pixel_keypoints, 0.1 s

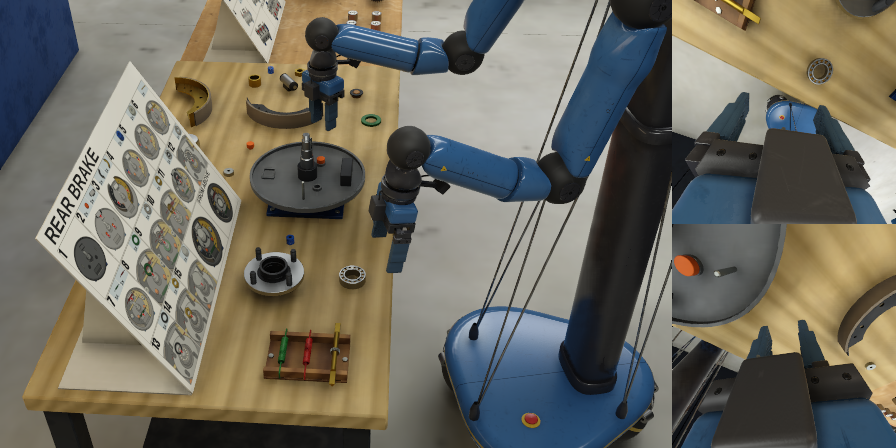R -30 -247 2036, 1 78 63, -70 -44 55, 39. L 96 46 1597, -13 79 60, -23 -61 76, 94. Base. Camera 2038, -1 -78 -63

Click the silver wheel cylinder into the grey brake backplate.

R486278500495352500478338500 L561458500542507500558564500 B505447537
